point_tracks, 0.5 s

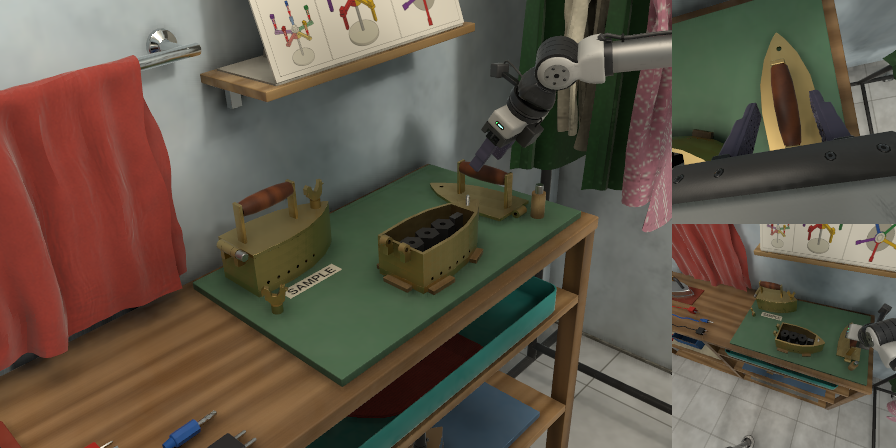R 274 -120 1226, -32 58 75, 71 -37 59, 56. Base. Camera 603, -7 -88 -47
0: (522.2, 109.2, 1.136)
1: (474.7, 163.1, 1.204)
2: (499.3, 149.7, 1.249)
base: (0.000, 0.000, 0.000)

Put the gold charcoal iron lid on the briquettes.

0: (509.3, 124.1, 1.164)
1: (464.5, 176.5, 1.232)
2: (489.4, 162.9, 1.277)
